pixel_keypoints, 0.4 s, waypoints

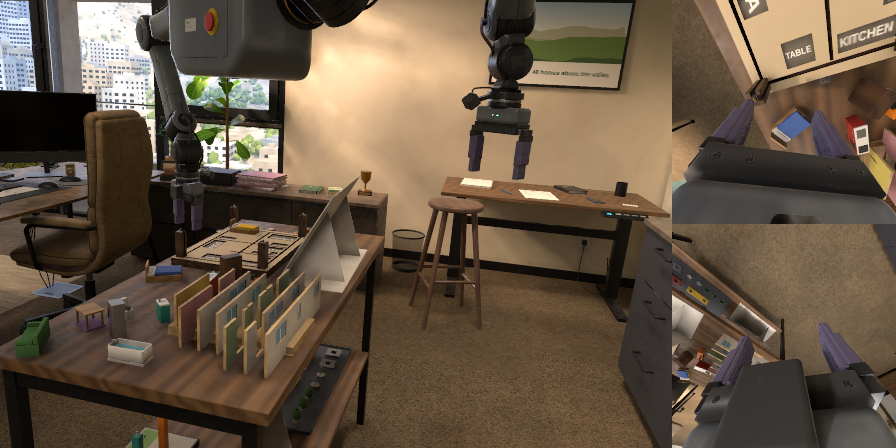R 324 -111 1058, -5 97 25, 63 23 -74, 94. L -434 -4 1532, -6 97 25, 74 21 -64, 80. Base. Camera 544, 5 -97 -25

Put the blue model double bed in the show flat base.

R665327500 L336447451338518443335503462
